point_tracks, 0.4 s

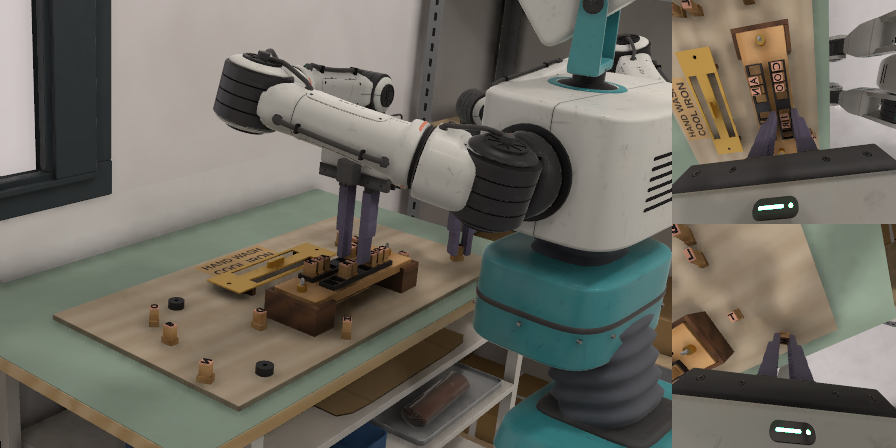R 225 43 1659, -8 94 32, 95 -3 32, 15. L 28 45 1452, -8 94 32, 80 26 -55, 27. Base. Camera 615, 8 -94 -32
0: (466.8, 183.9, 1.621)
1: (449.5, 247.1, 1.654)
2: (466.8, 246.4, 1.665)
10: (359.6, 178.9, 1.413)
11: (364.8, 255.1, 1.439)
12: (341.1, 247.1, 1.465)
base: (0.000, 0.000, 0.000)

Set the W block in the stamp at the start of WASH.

0: (425.7, 153.2, 1.538)
1: (415.1, 222.3, 1.565)
2: (420.9, 218.2, 1.589)
10: (328.0, 174.0, 1.390)
11: (332.7, 251.9, 1.414)
12: (311.5, 243.1, 1.443)
